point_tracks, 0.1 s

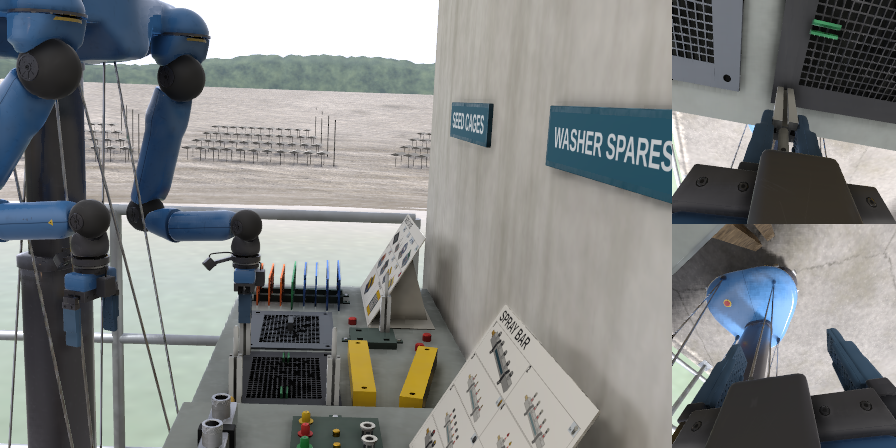R -474 210 1398, -4 98 17, -37 15 -92, 94. L -220 223 1739, -4 98 17, 5 17 -98, 25. Base. Camera 1459, 4 -98 -17
0: (90.1, 270.8, 1.377)
1: (110.9, 322.8, 1.450)
2: (70.7, 339.5, 1.346)
10: (244.8, 266.6, 1.718)
11: (243.4, 317.7, 1.716)
12: (244.8, 312.2, 1.761)
base: (0.000, 0.000, 0.000)

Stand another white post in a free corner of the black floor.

0: (90.2, 270.9, 1.377)
1: (110.9, 322.8, 1.450)
2: (70.8, 339.5, 1.346)
10: (244.8, 267.4, 1.719)
11: (243.6, 317.8, 1.722)
12: (244.7, 313.6, 1.756)
